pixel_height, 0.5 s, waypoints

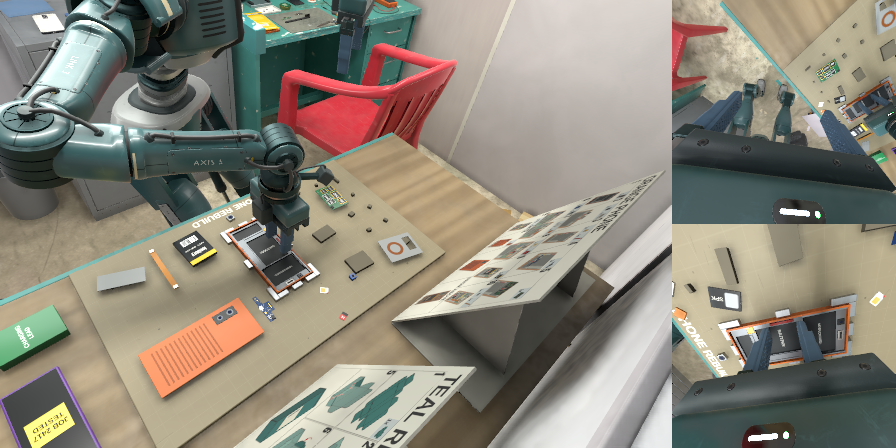R -39 576 499, 0 100 1, 66 1 -75, 36. L 70 341 794, 0 100 0, -25 0 -97, 110. Base. Camera 614, 9 72 69, 99 -12 0

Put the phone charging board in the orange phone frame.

R267277046499500501479 L349053273
